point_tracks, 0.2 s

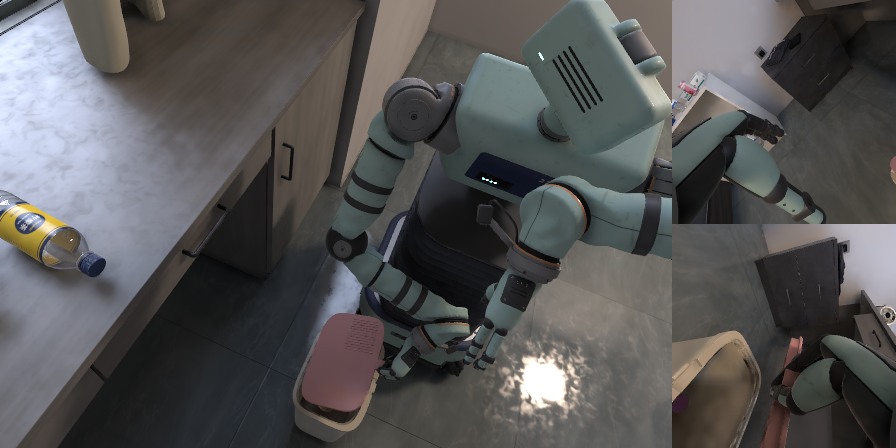R 102 333 1029, -62 30 73, -47 60 -65, 0, tips 11 37 102, 15 43 103, 5 38 52. L 206 151 635, -13 57 81, 38 -73 57, 81, tips 13 10 103, 18 -89 104, 3 -89 105. Camera 1433, 13 -58 -80
0: (417.8, 362.7, 0.942)
1: (380.6, 362.6, 1.036)
2: (377.1, 369.6, 1.023)
3: (0.011, 0.037, 0.102)
4: (0.015, 0.043, 0.103)
5: (0.005, 0.038, 0.052)
10: (517.3, 290.6, 0.538)
11: (484.9, 299.2, 0.664)
12: (471.6, 359.8, 0.606)
13: (0.013, 0.010, 0.103)
14: (0.018, -0.089, 0.104)
15: (0.003, -0.089, 0.105)

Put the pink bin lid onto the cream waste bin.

0: (417.2, 363.9, 0.946)
1: (380.0, 363.7, 1.039)
2: (376.5, 370.6, 1.026)
3: (0.013, 0.053, 0.094)
4: (0.017, 0.027, 0.095)
10: (515.8, 291.0, 0.542)
11: (483.5, 300.0, 0.667)
12: (470.4, 360.1, 0.609)
